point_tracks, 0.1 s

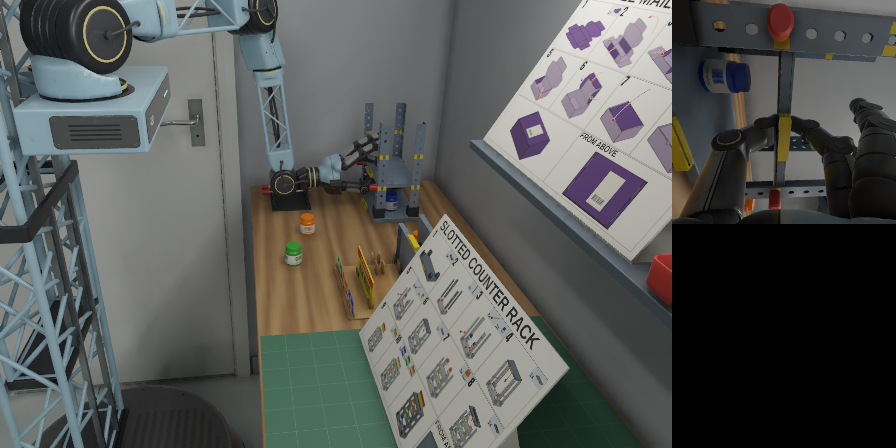R 123 -155 1623, 98 -11 14, -3 -89 -46, 0, tips 0 -10 175, 30 94 176, 0 12 176, -30 95 176. Base. Camera 1509, 3 -89 -45
0: (336.5, 174.0, 1.606)
1: (377.0, 173.2, 1.627)
2: (377.0, 166.8, 1.618)
3: (0.000, -0.010, 0.175)
4: (0.030, 0.094, 0.176)
5: (0.000, 0.012, 0.176)
6: (-0.030, 0.095, 0.176)
base: (0.000, 0.000, 0.000)

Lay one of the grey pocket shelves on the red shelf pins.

0: (336.8, 174.6, 1.607)
1: (377.2, 173.9, 1.628)
2: (377.2, 167.6, 1.619)
